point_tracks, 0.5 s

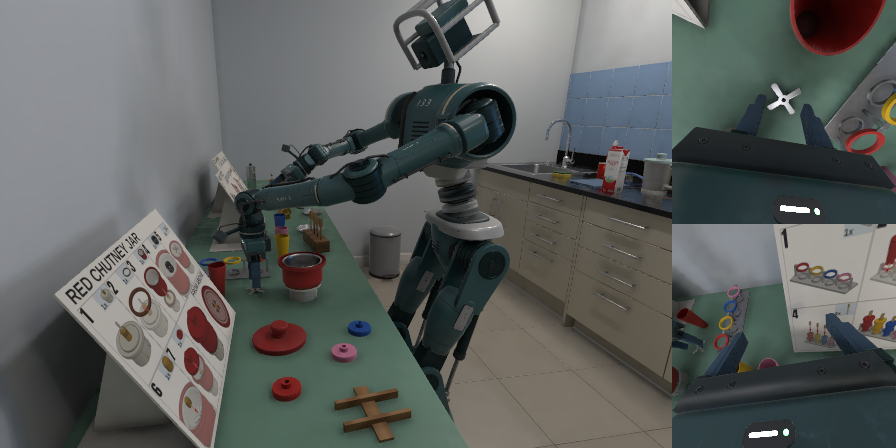R -224 -111 1351, -78 62 -11, -32 -24 91, 110. L -215 146 1048, 0 96 27, -35 -25 90, 50. Base. Camera 463, 0 -96 -27
0: (297.0, 169.2, 1.364)
1: (272.8, 193.8, 1.292)
2: (266.3, 187.4, 1.410)
10: (251.2, 234.7, 1.016)
11: (251.6, 273.2, 1.079)
12: (255.8, 283.2, 1.016)
base: (0.000, 0.000, 0.000)

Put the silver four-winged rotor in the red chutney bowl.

0: (297.1, 169.1, 1.364)
1: (272.8, 193.8, 1.291)
2: (266.3, 187.4, 1.410)
10: (252.0, 242.0, 1.021)
11: (252.3, 279.9, 1.085)
12: (256.5, 290.2, 1.022)
